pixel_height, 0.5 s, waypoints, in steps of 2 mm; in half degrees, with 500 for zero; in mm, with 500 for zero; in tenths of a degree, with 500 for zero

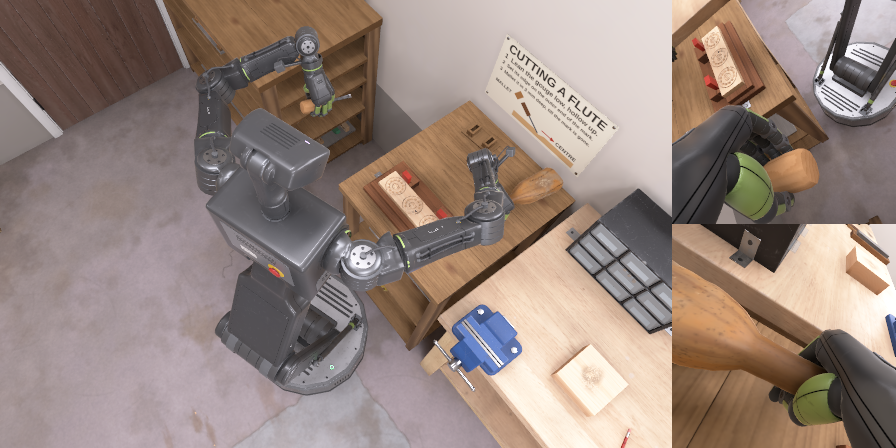R 479 1390 674, 11 99 5, 56 -3 -83, 0, tips 13 52 119, 20 41 121, 2 48 123, -13 47 122, -28 48 108. L -106 1229 968, -25 95 18, -55 -29 78, 31, tips 2 -21 123, 22 -65 125, 4 -68 125, -12 -69 122, -27 -65 109. Base. Camera 2278, -2 91 42, 100 2 0

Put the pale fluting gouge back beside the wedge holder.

R496212437497500499501t504517492i499489494m502495497l501499500 L310106525500500500485t509462488i499517494m500513495r500505499l500500500 B500500500
